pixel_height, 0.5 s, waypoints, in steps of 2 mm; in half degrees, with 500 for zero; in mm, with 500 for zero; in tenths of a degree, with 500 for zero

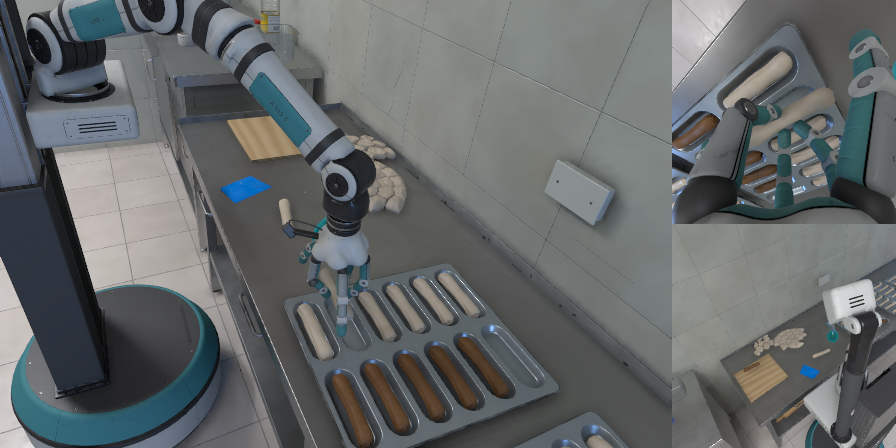R 52 621 657, 0 100 1, 92 0 38, 22, tips 0 -18 146, 99 -32 140, 12 16 147, -11 16 147, -100 -32 140. Base. Camera 1467, 5 58 81, 100 -8 0

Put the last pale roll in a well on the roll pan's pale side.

R349304411499500499485t500504498i501500500m499497499r501495498l500500500 B500500500
